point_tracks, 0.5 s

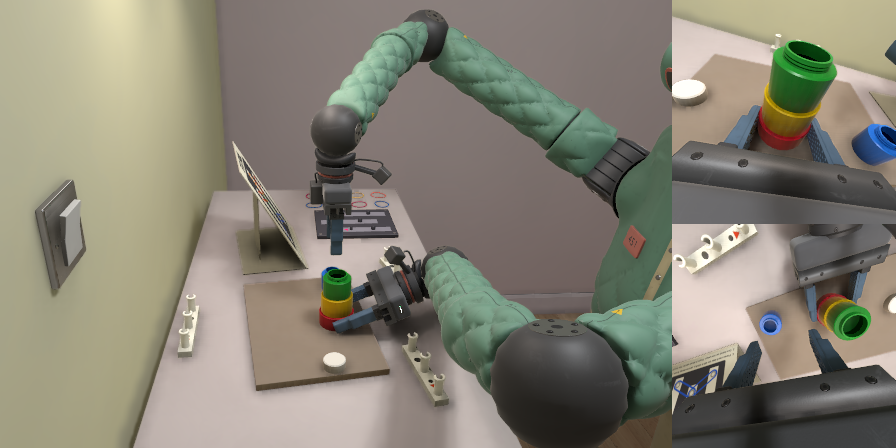R -3 29 1064, -2 91 41, 10 41 -91, 64. L 4 162 1022, -92 38 3, -14 -41 90, 61. Camera 597, 2 -91 -41
0: (334.3, 177.8, 1.015)
1: (331.1, 228.9, 1.102)
2: (335.6, 248.6, 1.026)
10: (399.1, 288.3, 1.019)
11: (333.8, 301.4, 1.059)
12: (340.5, 326.5, 0.986)

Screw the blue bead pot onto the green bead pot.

0: (332.4, 196.9, 1.061)
1: (312.7, 249.4, 1.127)
2: (350.9, 259.2, 1.092)
10: (398.5, 288.8, 1.020)
11: (333.6, 302.7, 1.057)
12: (339.7, 326.0, 0.990)
